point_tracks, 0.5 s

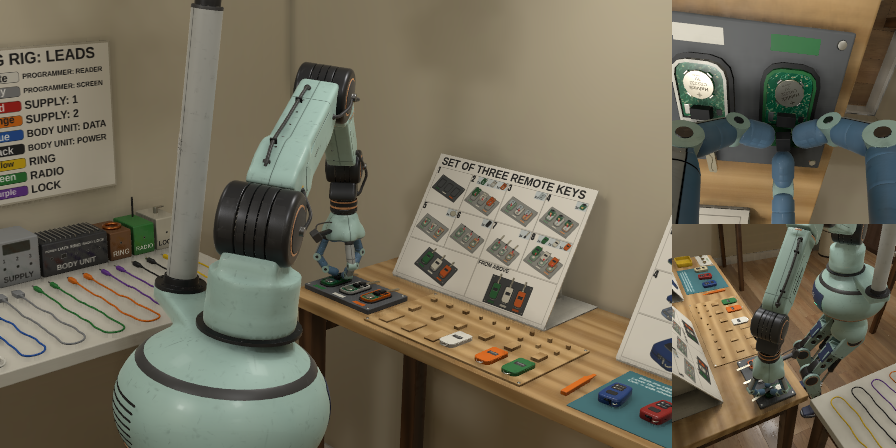R 15 115 2157, -1 95 30, -32 -29 90, 17, tips 0 -17 133, 14 8 133, -15 8 132. Base. Camera 770, 2 -95 -30
0: (342.4, 223.1, 2.121)
1: (344.4, 277.5, 2.140)
2: (338.9, 271.8, 2.174)
3: (0.000, -0.017, 0.133)
4: (0.014, 0.008, 0.133)
5: (-0.015, 0.008, 0.132)
base: (0.000, 0.000, 0.000)

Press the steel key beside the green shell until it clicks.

0: (360.3, 208.4, 2.111)
1: (361.6, 263.2, 2.130)
2: (356.6, 257.7, 2.165)
3: (0.000, -0.016, 0.133)
